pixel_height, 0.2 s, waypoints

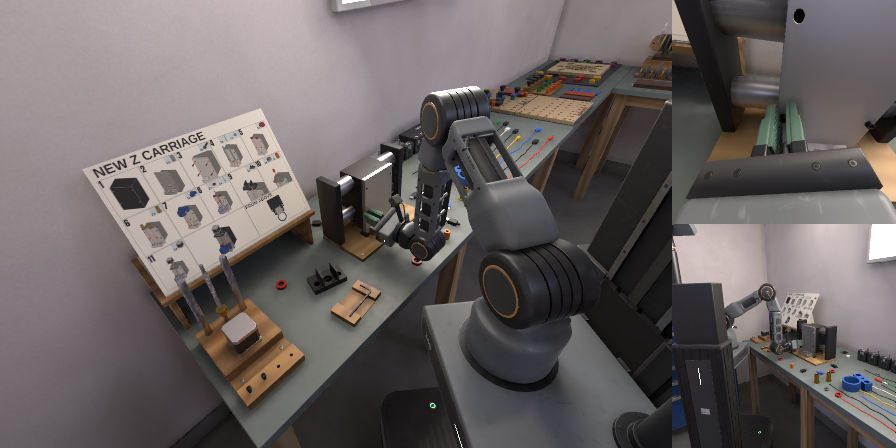R 57 554 751, -71 0 71, 68 -29 68, 9. Base. Camera 637, -5 61 79, 100 8 0

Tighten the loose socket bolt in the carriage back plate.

R370216083502500498514 B500500500
